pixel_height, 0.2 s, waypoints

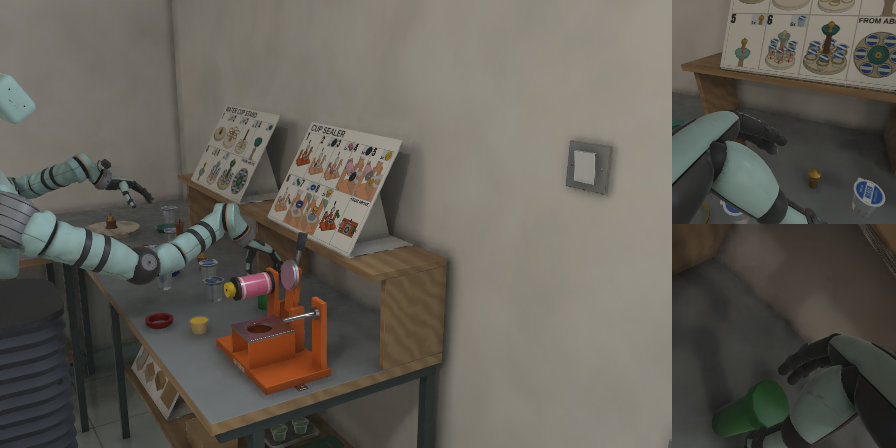R -203 629 1733, 0 100 0, 93 0 37, 58, tips 12 4 105, 18 75 105, 3 75 105. L -595 479 1960, 68 70 -22, -31 0 -95, 76, tips 13 5 104, 18 -83 106, 3 -84 105. Base. Camera 731, 0 27 96, 100 0 0

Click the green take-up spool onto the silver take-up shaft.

R262276092501499500501t500500500i500500500m500500500 L141201252500500500501m500500500 B500500500
